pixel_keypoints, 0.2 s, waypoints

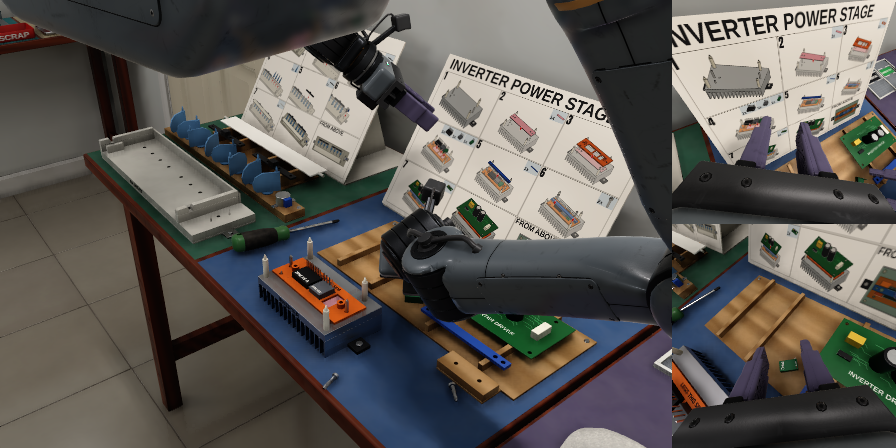R 116 66 944, 11 19 98, 99 6 -12, 42. L 149 -179 1072, 77 54 33, 1 51 -86, 34. Base. Camera 601, -1 -86 -51

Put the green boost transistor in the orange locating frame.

R579553502557564502600569502 L534270500590346500586328500 B500500501
